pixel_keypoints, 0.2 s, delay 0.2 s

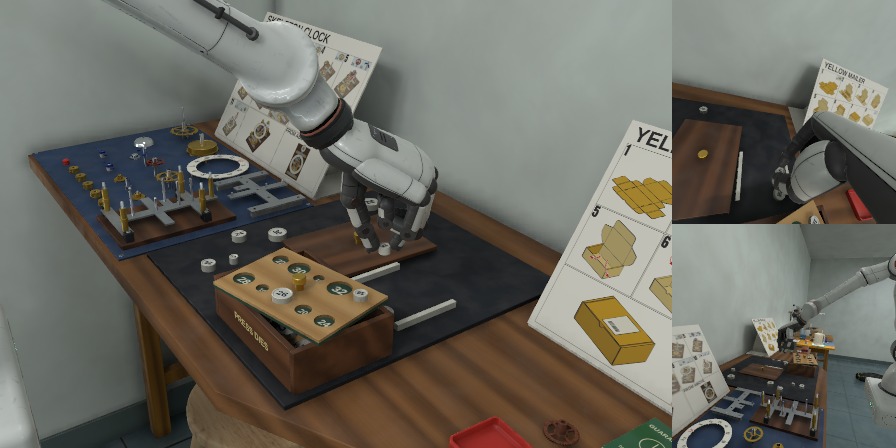R 65 19 944, -1 80 60, 100 -4 8, 1, tips 21 50 177, 22 83 178, 9 63 96, -14 59 85, -30 57 77. Base. Camera 555, 1 -89 -45

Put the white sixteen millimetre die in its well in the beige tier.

R512403467499521468511519471t500504499i500497499m500500500r499501500l501500500 B500500500
